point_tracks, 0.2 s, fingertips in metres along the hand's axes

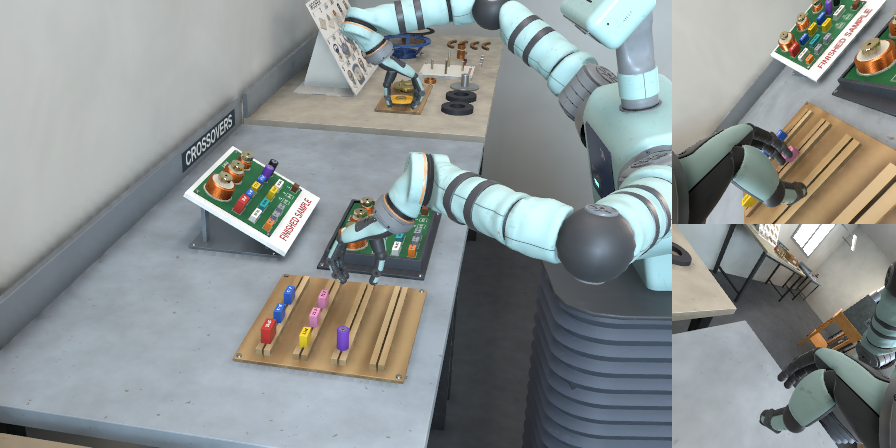R 150 -277 1936, -1 91 41, 100 2 -4, 39, tips 12 13 105, 18 65 105, 3 65 105. L 35 82 1319, -2 92 40, 97 11 -21, 33, tips 13 -16 105, 20 -62 105, 5 -62 105. Base. Camera 1538, 1 -91 -41
0: (402.8, 49.6, 1.887)
1: (387.7, 101.6, 1.937)
2: (413.8, 102.1, 1.935)
3 thumb: (0.012, 0.013, 0.105)
4 index: (0.018, 0.065, 0.105)
5 middle: (0.003, 0.065, 0.105)
10: (359.8, 204.4, 1.271)
11: (374.3, 277.7, 1.314)
12: (341.0, 273.5, 1.325)
13 thumb: (0.013, -0.016, 0.105)
14 index: (0.020, -0.062, 0.105)
15 middle: (0.005, -0.062, 0.105)
base: (0.000, 0.000, 0.000)

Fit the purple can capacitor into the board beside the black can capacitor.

0: (402.7, 49.6, 1.887)
1: (387.7, 101.6, 1.937)
2: (413.7, 102.1, 1.935)
10: (352.3, 220.4, 1.219)
11: (368.2, 295.9, 1.262)
12: (333.3, 291.6, 1.273)
